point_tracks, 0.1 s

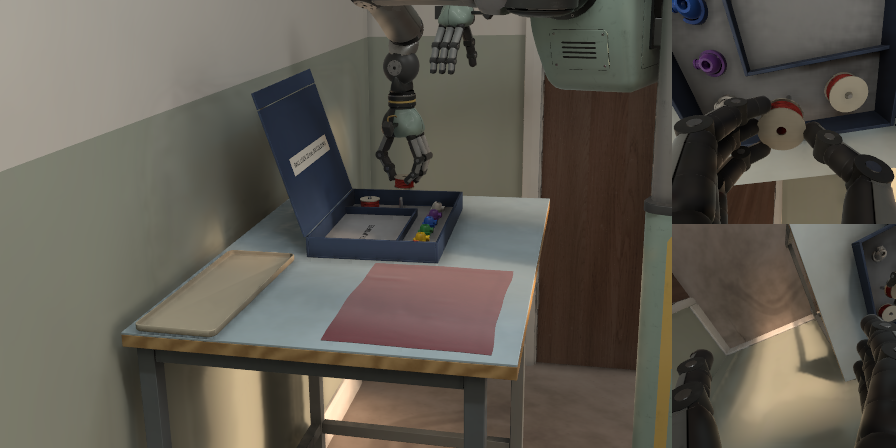R 284 -374 2104, 4 96 28, -58 24 -78, 126, tips 0 -75 145, 23 74 147, 0 74 147, -23 74 147. L 147 -109 1966, 4 96 27, -87 -10 48, 37, tips 0 26 145, 23 -20 145, 0 -29 147, -23 -19 145. Base. Camera 535, -4 -96 -28
0: (456.9, 9.7, 2.071)
1: (471.4, 59.2, 2.160)
2: (441.4, 65.9, 2.047)
3: (0.000, -0.075, 0.145)
4: (0.023, 0.074, 0.147)
5: (0.000, 0.074, 0.147)
6: (-0.023, 0.074, 0.147)
10: (401.4, 118.4, 1.933)
11: (390.7, 172.1, 1.980)
12: (414.6, 174.1, 1.952)
13: (0.000, 0.026, 0.145)
14: (0.023, -0.020, 0.145)
15: (0.000, -0.029, 0.147)
16: (-0.023, -0.019, 0.145)
base: (0.000, 0.000, 0.000)

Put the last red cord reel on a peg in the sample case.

0: (456.5, 9.6, 2.070)
1: (471.1, 59.2, 2.159)
2: (441.1, 65.9, 2.046)
10: (401.5, 124.9, 1.936)
11: (393.7, 178.5, 1.980)
12: (411.3, 180.1, 1.960)
13: (0.000, 0.017, 0.142)
14: (0.023, -0.019, 0.145)
15: (0.000, -0.015, 0.144)
